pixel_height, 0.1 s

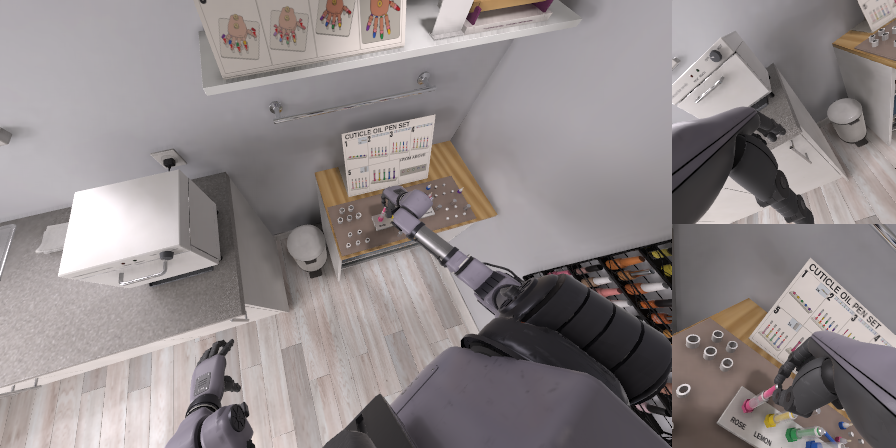R 207 809 431, 0 100 0, -30 0 95, 0, tips 15 37 124, 21 56 125, 5 45 63, -12 43 56, -28 40 51. L -290 731 -113, 0 100 0, 41 0 -91, 96, tips 15 12 123, 26 -105 124, 5 -106 125, -16 -106 122, -40 -102 103. Base. Camera 960, 0 92 40, 100 0 0

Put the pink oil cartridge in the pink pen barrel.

R385206146t503510497i499491496m500499500r500500500l500499501 Lt500500500
